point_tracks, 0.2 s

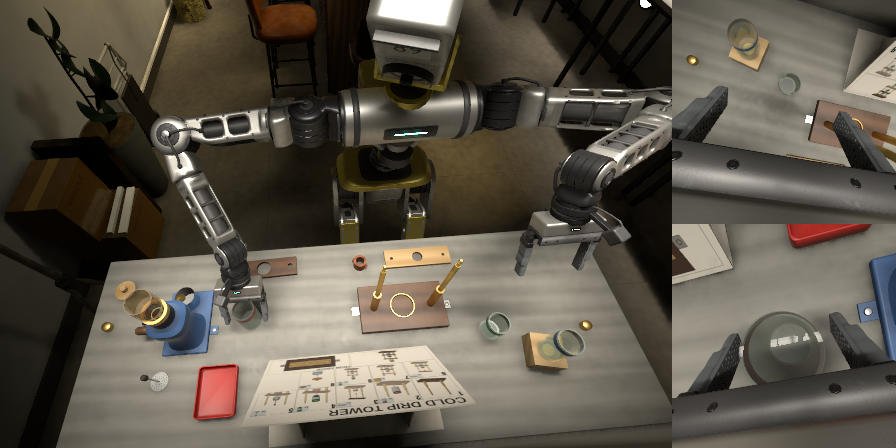R -239 250 889, 5 87 49, -100 7 -3, 89. L 432 84 673, 6 83 56, -100 9 -3, 110. Base. Camera 1705, -2 -52 -86
0: (237.1, 281.0, 0.831)
1: (266.2, 314.7, 0.891)
2: (225.1, 318.1, 0.887)
10: (568.3, 214.8, 0.606)
11: (517.1, 267.8, 0.671)
12: (579.8, 261.7, 0.675)
base: (0.000, 0.000, 0.000)

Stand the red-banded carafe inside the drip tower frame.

0: (236.9, 281.1, 0.830)
1: (259.9, 315.4, 0.890)
2: (231.1, 317.7, 0.887)
